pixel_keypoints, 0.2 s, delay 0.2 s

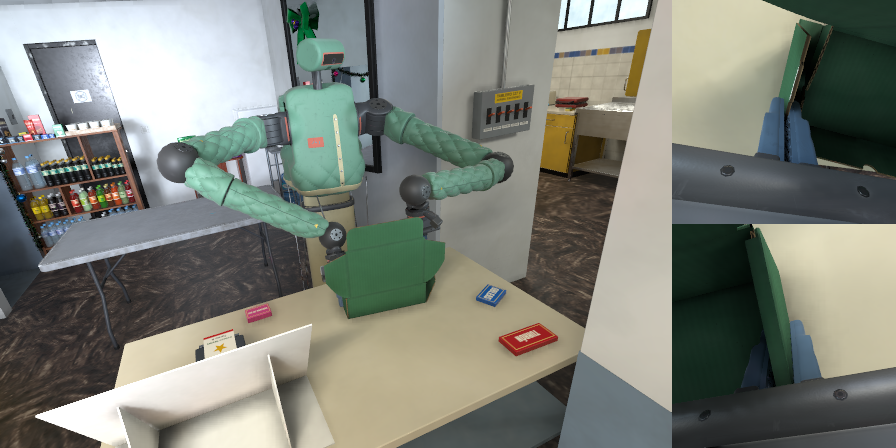R 27 241 1102, 18 98 -6, -98 17 -14, 14. L 269 88 1106, 21 89 41, -96 27 -10, 3. Base. Camera 676, -10 -91 -39

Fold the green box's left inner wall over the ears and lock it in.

R502560504514616502503619502 L612493524596545512608546520 B500500497
